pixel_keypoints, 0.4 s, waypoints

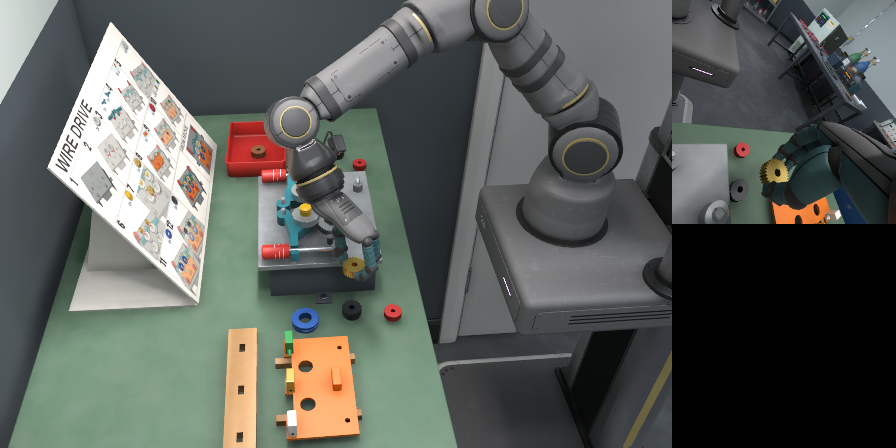R 25 56 940, -1 76 65, 72 46 -52, 21, tips 12 21 105, 20 55 106, 4 54 105. Base. Camera 1583, 0 -76 -66

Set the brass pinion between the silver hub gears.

R510346580501446564518449585t502521494i498488496m500492497 B500500500
